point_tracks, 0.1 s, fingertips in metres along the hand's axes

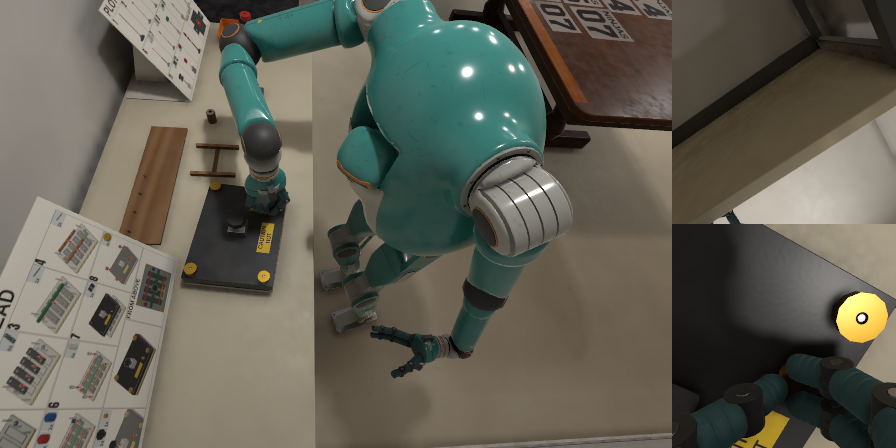R -166 -37 827, -12 49 86, 89 -33 31, 0, tips 0 -7 143, 12 9 146, -12 9 145. L 133 341 906, -96 -3 -28, 24 42 -88, 126, tips 0 75 145, 12 -74 147, -12 -74 147. Base. Camera 1544, 12 -49 -86
0: (264.3, 178.2, 0.723)
1: (263.3, 209.1, 0.824)
2: (271.1, 206.4, 0.830)
3 thumb: (0.000, -0.007, 0.143)
4 index: (0.012, 0.009, 0.146)
5 middle: (-0.012, 0.009, 0.145)
10: (424.4, 346.9, 0.939)
11: (395.5, 372.0, 0.842)
12: (375.2, 331.1, 0.970)
13 thumb: (0.000, 0.075, 0.145)
14 index: (0.012, -0.074, 0.147)
15 middle: (-0.012, -0.074, 0.147)
base: (0.000, 0.000, 0.000)

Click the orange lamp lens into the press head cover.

0: (264.7, 179.3, 0.727)
1: (263.1, 210.1, 0.827)
2: (272.2, 207.0, 0.834)
3 thumb: (0.000, -0.012, 0.144)
4 index: (0.012, 0.011, 0.146)
5 middle: (-0.012, 0.013, 0.146)
10: (424.2, 346.9, 0.939)
11: (395.4, 372.1, 0.842)
12: (375.1, 331.2, 0.970)
